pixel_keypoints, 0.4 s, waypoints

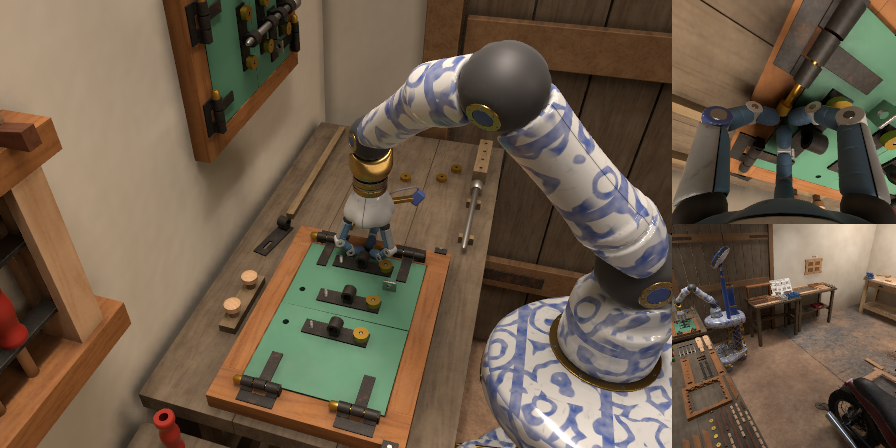R 61 54 1073, 2 77 63, -31 61 -73, 12, tips 0 -14 132, 12 7 133, -12 7 133. Base. Camera 1557, -1 -77 -64

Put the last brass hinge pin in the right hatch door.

R547469492546540488544551497t500512493i484491488m517490488 B500500500
